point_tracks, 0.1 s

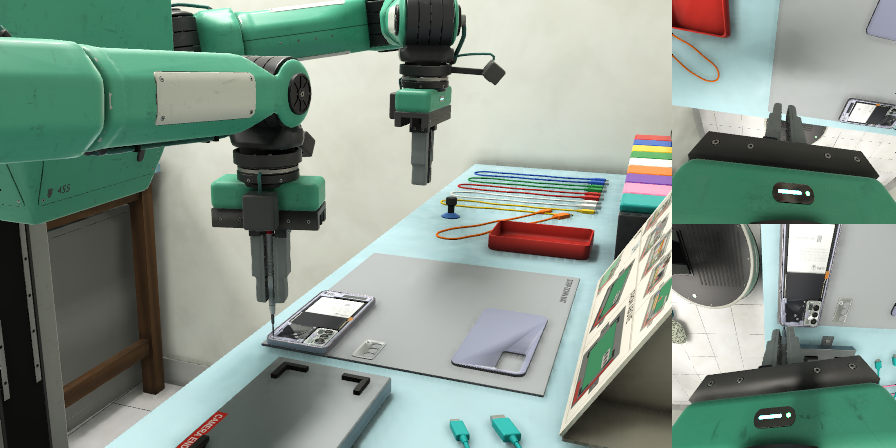R -68 70 795, 1 96 26, 99 3 -16, 8. L 119 -68 1037, -1 96 27, -40 24 -88, 8. Base. Camera 337, 0 -97 -26
0: (267.4, 178.3, 0.763)
1: (258.3, 287.8, 0.797)
2: (284.2, 289.0, 0.792)
10: (423.8, 87.0, 1.005)
11: (417.5, 176.0, 1.025)
12: (423.6, 172.2, 1.050)
base: (0.000, 0.000, 0.000)

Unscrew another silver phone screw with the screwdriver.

0: (267.3, 184.6, 0.764)
1: (261.0, 294.7, 0.795)
2: (279.7, 293.7, 0.798)
10: (424.0, 87.3, 1.005)
11: (417.6, 176.3, 1.024)
12: (423.9, 172.5, 1.050)
